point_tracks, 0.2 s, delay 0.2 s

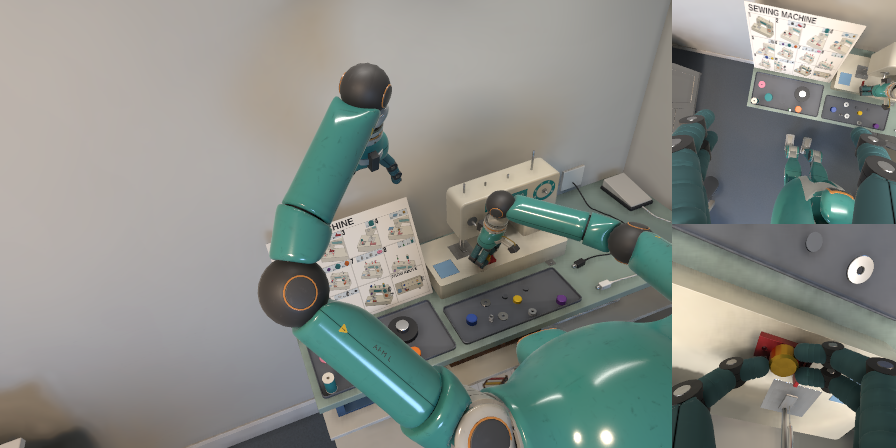R 437 101 1396, 8 64 76, -74 55 -39, 21, tips 0 -21 130, 12 17 131, -12 17 130. L 46 -58 870, 2 57 82, 89 -39 25, 126, tips 0 75 145, 12 -74 147, -12 -74 147. Base. Camera 1136, -17 -74 -65
0: (491.7, 231.6, 1.304)
1: (488.8, 253.5, 1.404)
2: (480.2, 261.6, 1.388)
3: (0.000, -0.021, 0.130)
4: (0.012, 0.017, 0.131)
5: (-0.012, 0.017, 0.130)
10: (362.0, 145.0, 0.772)
11: (394.6, 176.6, 0.888)
12: (324.3, 206.3, 0.852)
13: (0.000, 0.075, 0.145)
14: (0.012, -0.074, 0.147)
15: (-0.012, -0.074, 0.147)
base: (0.000, 0.000, 0.000)

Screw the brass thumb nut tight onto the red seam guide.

0: (493.7, 228.1, 1.313)
1: (483.4, 253.2, 1.409)
2: (485.2, 262.3, 1.383)
3: (0.000, -0.019, 0.130)
4: (0.012, 0.013, 0.130)
5: (-0.012, 0.014, 0.131)
10: (362.0, 145.0, 0.771)
11: (394.5, 176.6, 0.888)
12: (324.3, 206.4, 0.852)
